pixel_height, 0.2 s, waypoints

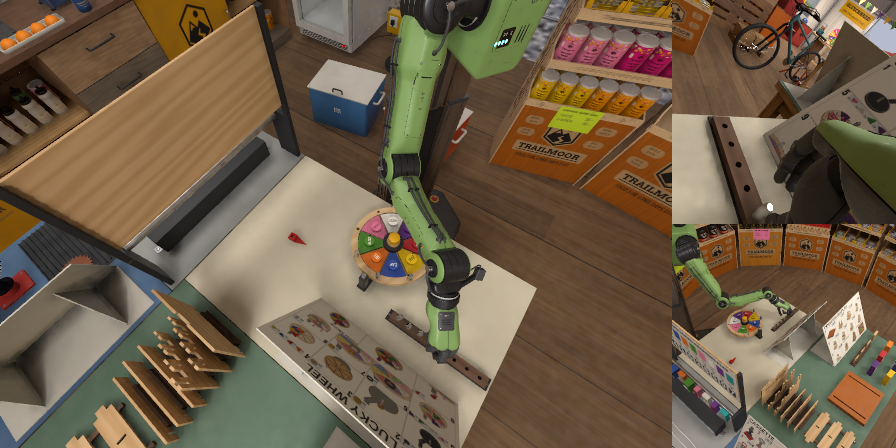R 191 780 84, -9 99 -9, 3 -9 -100, 30, tips 15 24 124, 24 70 125, 6 70 125, -10 40 66. Base. Camera 849, -6 89 46, 100 6 0

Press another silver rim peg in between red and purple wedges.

R435339068500500500499t500499500i500500500m500500500r500500500 B500500500
